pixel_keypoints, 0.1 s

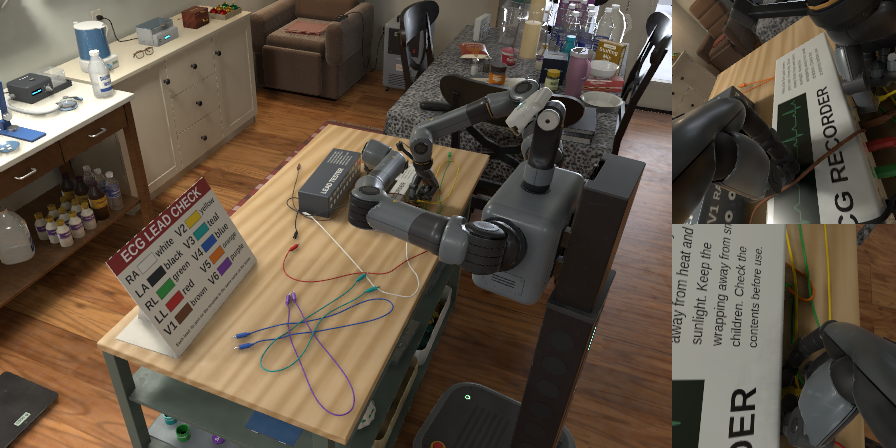R 268 -75 2032, -37 90 24, 76 14 63, 0, tips 13 37 107, 25 55 110, 6 45 64, -14 43 56. L 140 -108 1959, 1 82 58, -6 57 -82, 0, tips 15 -45 122, 24 -49 124, 6 -50 124, -13 -48 121. Base. Camera 1129, 0 -82 -57

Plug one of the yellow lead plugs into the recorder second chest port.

R588416502572464502576465502t506517491i498482487m500500500r500500500 L543408505542459504542454504t506475488i498517492m500509496r500500500
